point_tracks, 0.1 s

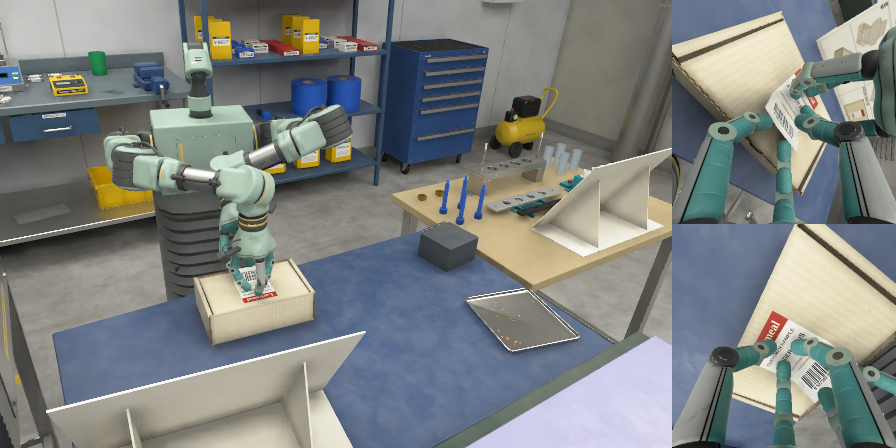R -178 137 1151, -3 89 45, -42 -42 80, 20, tips 0 -18 146, 15 9 147, -16 9 147. L -206 94 1206, 27 92 -28, 30 -35 -88, 31, tips 0 23 146, 20 -12 147, -21 -12 146. Base. Camera 764, 4 -88 -47
0: (252.7, 237.1, 1.097)
1: (257.5, 289.3, 1.135)
2: (252.2, 280.0, 1.167)
3: (0.000, -0.018, 0.146)
4: (0.015, 0.009, 0.147)
5: (-0.016, 0.009, 0.147)
10: (235.5, 215.8, 1.239)
11: (248.3, 260.0, 1.183)
12: (244.9, 266.2, 1.228)
13: (0.000, 0.023, 0.146)
14: (0.020, -0.012, 0.147)
15: (-0.021, -0.012, 0.146)
base: (0.000, 0.000, 0.000)

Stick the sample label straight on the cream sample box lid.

0: (252.5, 239.3, 1.099)
1: (257.7, 292.0, 1.135)
2: (251.6, 281.3, 1.172)
4: (0.021, 0.009, 0.149)
5: (-0.017, 0.011, 0.148)
10: (233.7, 210.3, 1.252)
11: (246.1, 254.0, 1.197)
12: (243.0, 260.1, 1.241)
13: (0.000, 0.022, 0.146)
15: (-0.020, -0.012, 0.146)
